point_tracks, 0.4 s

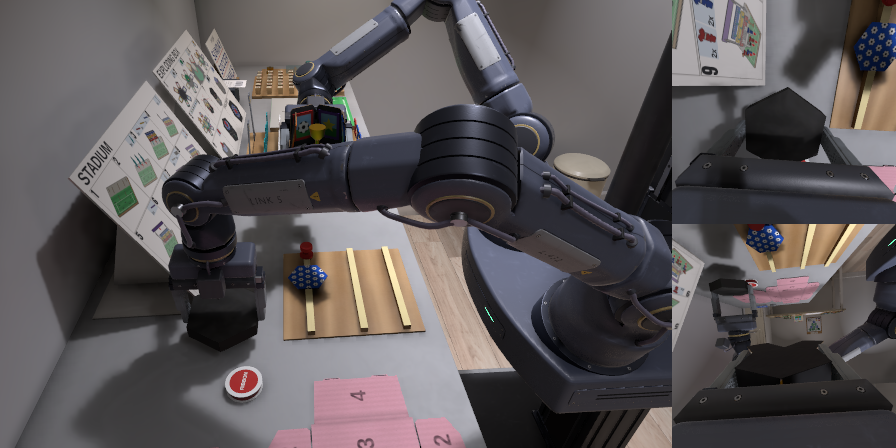R -32 -116 786, 6 75 -66, 100 -2 7, 97. L -170 133 699, -2 78 62, 100 -2 6, 100. Base. Camera 567, 1 -82 -57
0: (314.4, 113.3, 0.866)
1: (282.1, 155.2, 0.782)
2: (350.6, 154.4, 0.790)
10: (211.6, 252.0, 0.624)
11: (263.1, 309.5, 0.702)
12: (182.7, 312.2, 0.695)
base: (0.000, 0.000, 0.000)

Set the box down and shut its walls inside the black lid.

0: (314.4, 113.3, 0.865)
1: (283.1, 155.2, 0.782)
2: (349.5, 154.5, 0.789)
10: (246.6, 261.8, 0.596)
11: (295.6, 283.0, 0.710)
12: (219.3, 285.8, 0.704)
